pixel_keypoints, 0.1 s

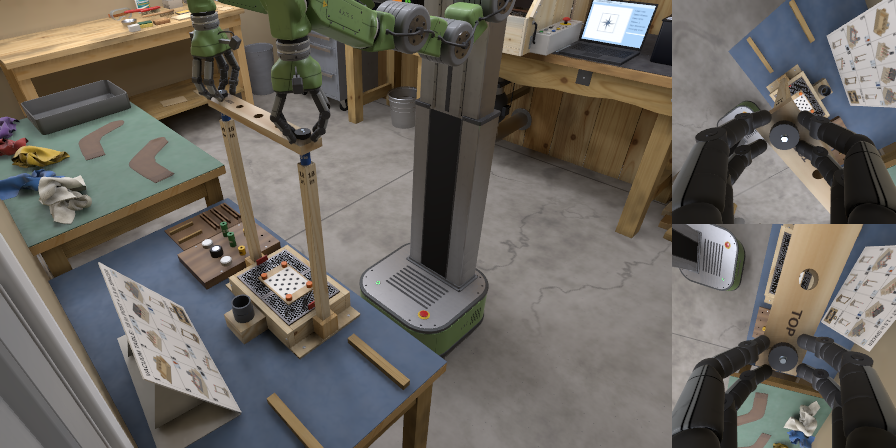R -281 -322 1134, 6 80 60, -50 54 -68, 28, tips 18 -22 147, 18 22 147, -18 21 147, -18 -22 146. L -66 -183 929, 6 80 60, -99 10 -3, 27, tips 19 21 146, 18 -21 147, -18 -27 147, -18 22 147. Base. Camera 1663, -6 -80 -60

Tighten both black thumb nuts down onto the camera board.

R373225501391296501378307501t500500500i500500500m500500500r500500500 L459271501456362501476359501t500500500i500500500m500505499r500500500 B500500500
